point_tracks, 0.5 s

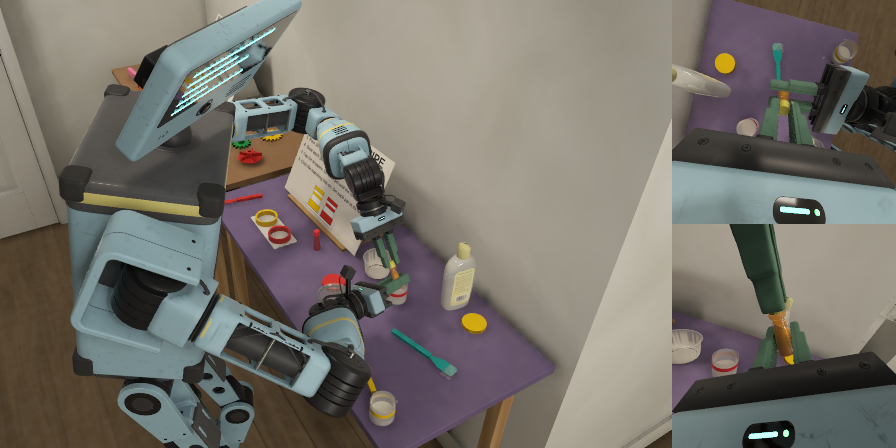R 152 128 1382, 82 -39 43, 47 3 -88, 19. L 125 84 1364, 31 92 23, -85 38 -36, 15. Base. Camera 1127, 0 -79 -61
0: (358.9, 300.7, 1.331)
1: (395.2, 276.8, 1.399)
2: (404.7, 278.7, 1.365)
10: (373.7, 211.3, 1.337)
11: (383.1, 262.6, 1.358)
12: (395.4, 256.6, 1.371)
base: (0.000, 0.000, 0.000)

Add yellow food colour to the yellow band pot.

0: (358.8, 300.4, 1.331)
1: (392.4, 276.0, 1.409)
2: (407.2, 278.9, 1.356)
10: (373.6, 211.3, 1.337)
11: (384.0, 262.1, 1.359)
12: (394.4, 257.0, 1.370)
